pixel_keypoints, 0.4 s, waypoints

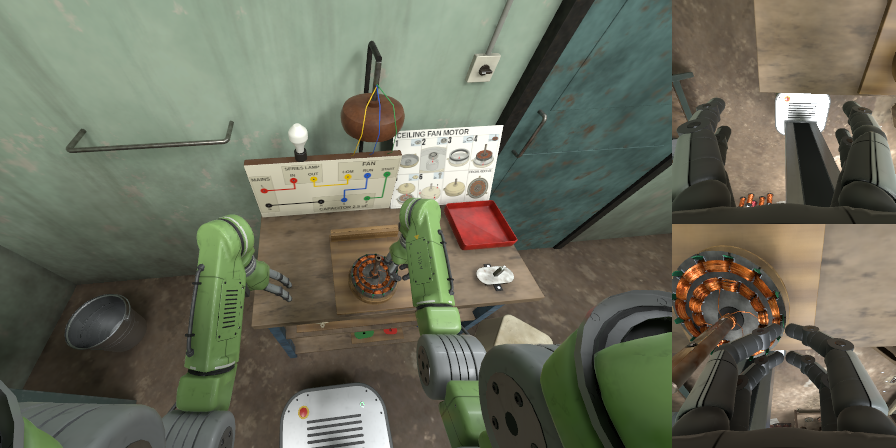R 196 146 795, 0 66 75, 100 -6 5, 3, tips 19 -10 146, 18 9 146, -18 9 145, -18 -8 146. L -196 179 667, 0 60 80, 99 -9 6, 126, tips 18 74 147, 18 -74 147, -18 -74 147, -18 74 147. Base. Camera 829, 0 -60 -80

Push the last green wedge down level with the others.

R571536499558571498569570499t500498501i500503501m500504501r500495501 L410571500 B500500500
